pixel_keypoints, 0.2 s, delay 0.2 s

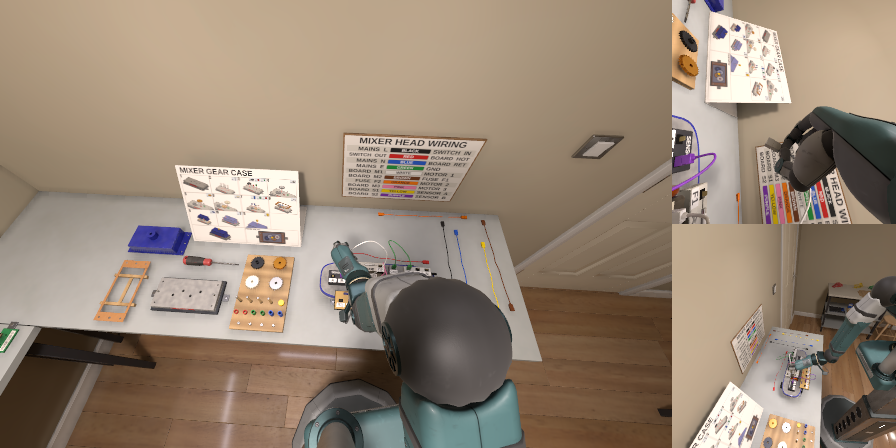R 39 81 778, 25 -15 96, -63 -78 4, 0, tips 17 46 105, 19 55 108, 7 45 62. Base. Head 82 58. Camera 930, 0 -53 -85

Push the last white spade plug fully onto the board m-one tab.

R507614481526571454518562455t506524479i506476480m500500501
